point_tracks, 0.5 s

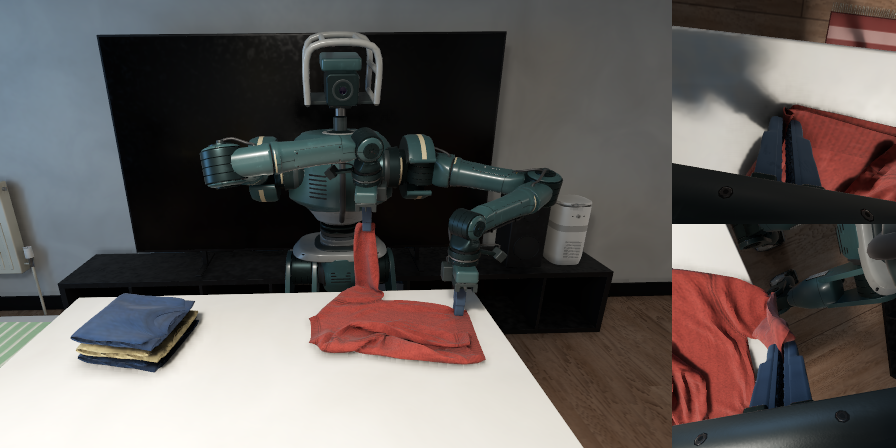R 75 2 1001, 5 82 57, 11 -57 81, 3. L 286 198 963, 1 94 33, -10 33 -94, 6. Base. Camera 1373, -1 -94 -33
0: (365.7, 180.3, 0.932)
1: (365.7, 226.5, 0.991)
2: (366.2, 221.0, 1.010)
10: (462.2, 260.7, 0.923)
11: (458.3, 310.5, 0.951)
12: (456.4, 304.8, 0.975)
base: (0.000, 0.000, 0.000)

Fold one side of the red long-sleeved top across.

0: (365.8, 180.3, 0.932)
1: (365.8, 226.3, 0.992)
2: (366.2, 221.2, 1.009)
10: (462.7, 261.9, 0.919)
11: (458.7, 311.3, 0.950)
12: (457.0, 306.7, 0.969)
